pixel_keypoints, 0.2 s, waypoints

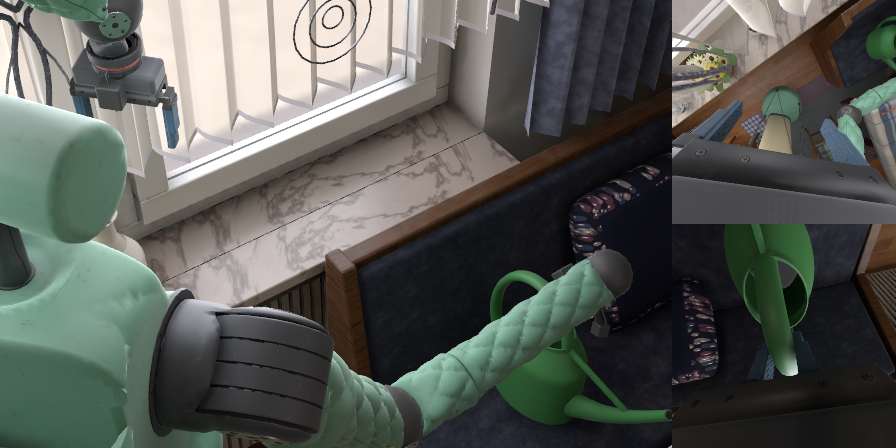R 410 149 2004, -29 29 91, -82 42 -39, 26. L -282 -127 1435, -1 67 74, 98 15 -13, 110. Camera 1851, -2 -71 -71

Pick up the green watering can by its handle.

R742589500713608497702623497 L282259500
